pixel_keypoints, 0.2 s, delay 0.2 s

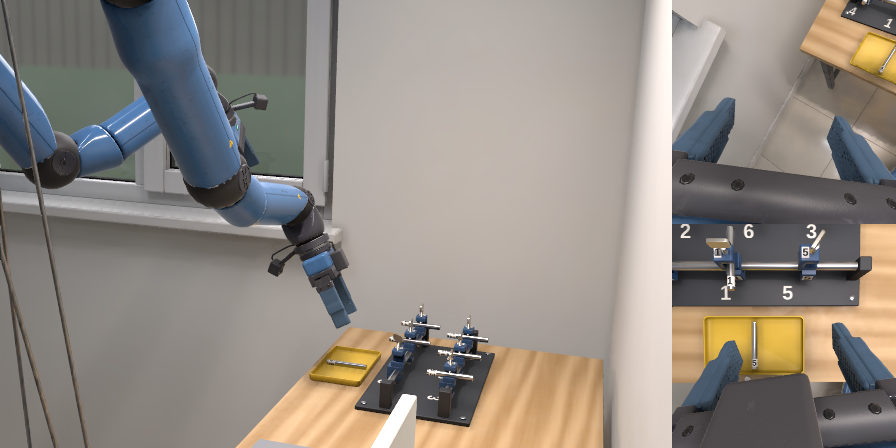R 16 168 1584, 42 90 4, -13 11 -99, 94. L -173 -101 1714, 39 74 55, 5 58 -81, 94. Camera 610, 3 -98 -20

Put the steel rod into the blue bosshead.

R478548509512621508496647512 L387354500
